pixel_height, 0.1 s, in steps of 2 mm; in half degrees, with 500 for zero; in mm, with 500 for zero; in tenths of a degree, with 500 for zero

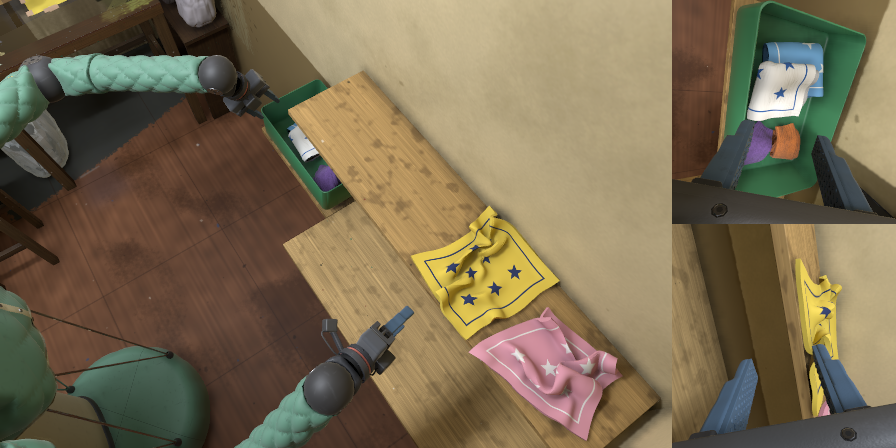R 115 955 246, 68 31 66, 22 -95 22, 50. L -207 1048 864, 41 87 26, 74 -49 47, 52. Base. Camera 2079, -2 90 43, 100 2 0

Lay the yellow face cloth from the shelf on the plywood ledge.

R415330562501498499500 L257110521506502490500 B500500500
